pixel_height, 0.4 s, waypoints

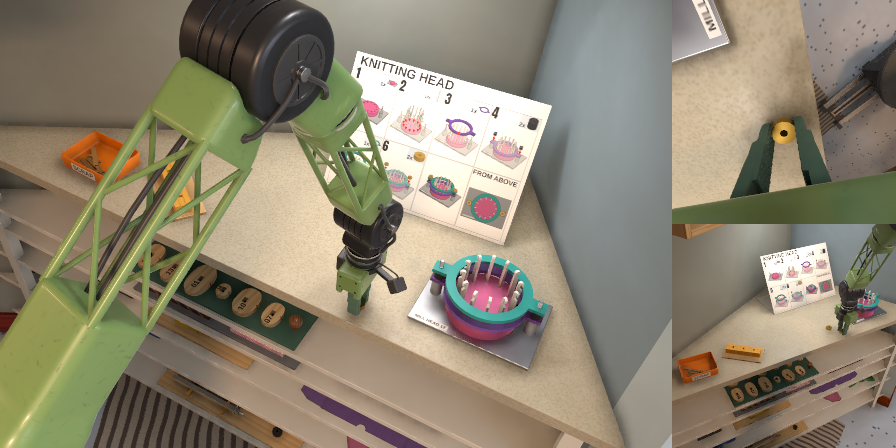R 93 1004 809, 0 100 0, -48 0 -88, 26. Camera 1004, 4 70 72, 100 -5 0

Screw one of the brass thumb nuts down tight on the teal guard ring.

R364277079500495500489
